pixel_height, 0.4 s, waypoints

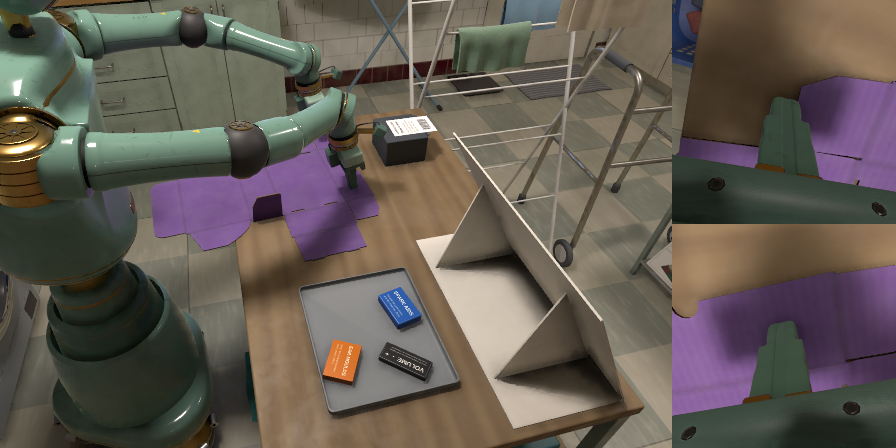R 38 709 916, 17 98 5, 33 -1 -94, 0. L -47 709 1163, 18 98 4, 32 -1 -95, 0. Base. Camera 726, 0 68 74, 100 0 0

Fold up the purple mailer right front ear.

R351184011500500500500 L320123036464500488500 B500500500
